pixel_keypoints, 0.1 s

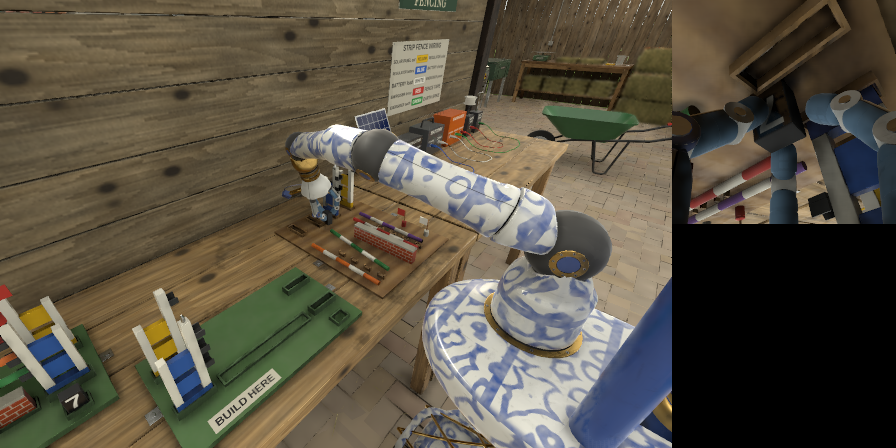R -33 -37 1029, 26 69 68, 33 -73 61, 29, tips 0 -20 147, 21 12 147, -20 11 147. Base. Camera 1407, 0 -85 -53

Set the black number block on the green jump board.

R477438500487487503490474497t500503500i496497500m504498500 B500500500
